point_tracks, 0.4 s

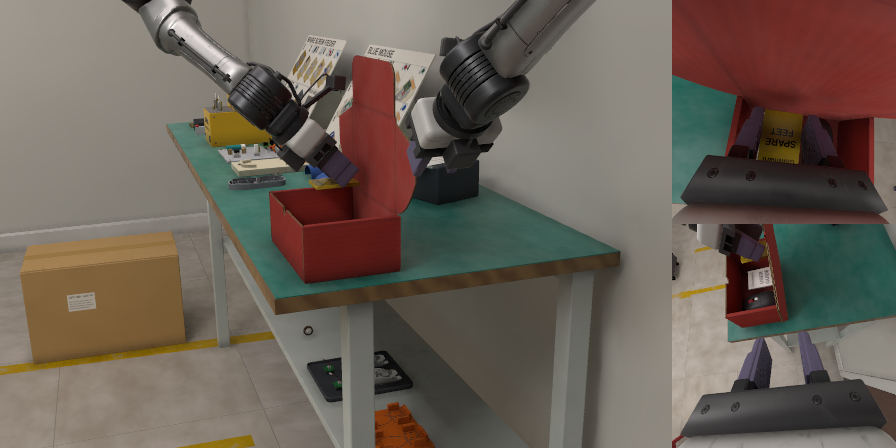R 123 -84 981, -20 41 89, 96 -11 27, 36. L 7 -86 1235, 70 60 39, 29 26 -92, 48. Base. Camera 395, -3 -96 -28
0: (465.6, 104.3, 0.875)
1: (411.8, 158.2, 0.974)
2: (452.5, 154.5, 0.989)
10: (284.5, 119.9, 1.188)
11: (345.6, 173.4, 1.204)
12: (333.1, 165.0, 1.266)
base: (0.000, 0.000, 0.000)

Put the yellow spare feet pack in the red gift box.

0: (465.4, 104.4, 0.875)
1: (411.7, 158.2, 0.974)
2: (452.5, 154.5, 0.989)
10: (287.7, 133.2, 1.196)
11: (347.6, 185.6, 1.216)
12: (336.6, 177.8, 1.270)
